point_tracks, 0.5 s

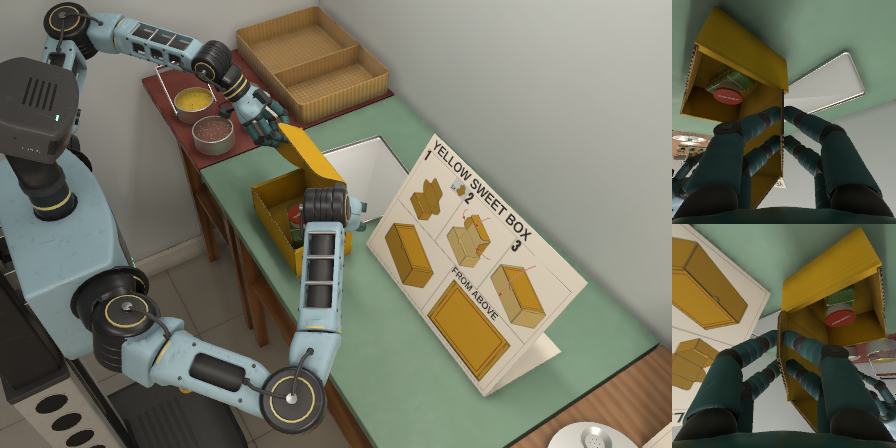R 18 -16 1196, 15 5 99, -98 -11 15, 0, tips 19 -10 131, 19 5 130, -19 8 130, -19 -6 131. L -122 -192 1349, 60 64 48, 32 -74 59, 0, tips 19 5 131, 19 -9 130, -19 -8 131, -19 5 130. Base. Camera 1065, 0 -65 -76
0: (335.0, 211.1, 1.077)
1: (349.1, 215.6, 1.194)
2: (339.1, 214.5, 1.197)
3: (0.019, -0.010, 0.131)
4: (0.019, 0.005, 0.130)
5: (-0.019, 0.008, 0.130)
6: (-0.019, -0.006, 0.131)
10: (244.1, 97.3, 1.291)
11: (282.0, 134.0, 1.354)
12: (278.7, 139.9, 1.343)
13: (0.019, 0.005, 0.131)
14: (0.019, -0.009, 0.130)
15: (-0.019, -0.008, 0.131)
16: (-0.019, 0.005, 0.130)
base: (0.000, 0.000, 0.000)

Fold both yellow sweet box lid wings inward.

0: (293.7, 192.2, 1.110)
1: (331.5, 210.2, 1.204)
2: (325.7, 204.3, 1.215)
3: (0.019, 0.003, 0.124)
4: (0.019, -0.011, 0.121)
5: (-0.019, -0.009, 0.121)
6: (-0.019, 0.010, 0.121)
10: (242.9, 126.7, 1.233)
11: (279.7, 146.5, 1.329)
12: (283.0, 152.1, 1.317)
13: (0.019, -0.008, 0.124)
14: (0.019, 0.007, 0.123)
15: (-0.019, 0.010, 0.121)
16: (-0.019, -0.009, 0.122)
